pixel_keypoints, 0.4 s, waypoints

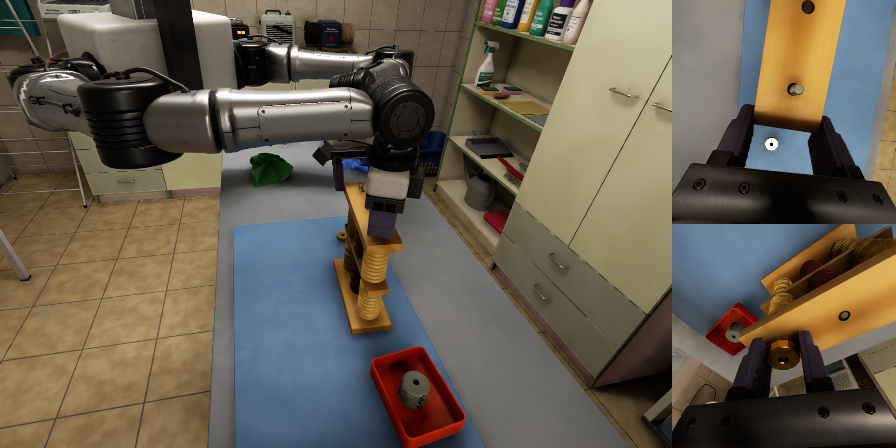R 71 -3 561, -5 81 58, 18 -57 80, 31. L 40 -77 708, 4 99 11, -98 6 -17, 57. Camera 553, 5 -81 -58

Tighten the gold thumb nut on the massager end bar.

R555388500542501523547491476 L517346500
